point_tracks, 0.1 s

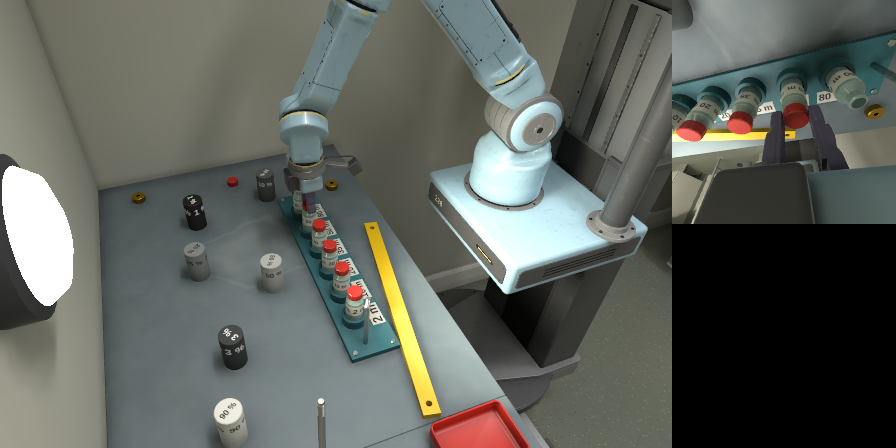R -51 -37 1021, 3 74 67, -35 -62 70, 24. Camera 736, 0 -76 -65
0: (305.1, 155.1, 0.941)
1: (312.9, 211.4, 1.006)
2: (305.9, 198.2, 1.037)

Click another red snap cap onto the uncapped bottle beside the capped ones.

0: (305.2, 156.0, 0.942)
1: (312.2, 210.8, 1.011)
2: (306.7, 200.4, 1.035)
